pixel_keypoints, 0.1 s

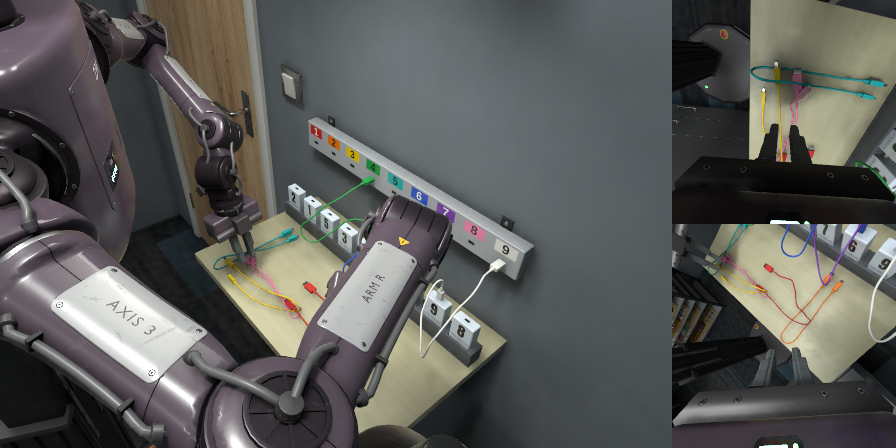R 16 158 758, -27 50 83, 95 29 13, 22. L -200 66 1049, 17 81 56, 73 -49 48, 15. Base. Camera 796, 0 -77 -63

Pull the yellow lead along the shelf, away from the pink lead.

R532602500 L389484533409545524399556525
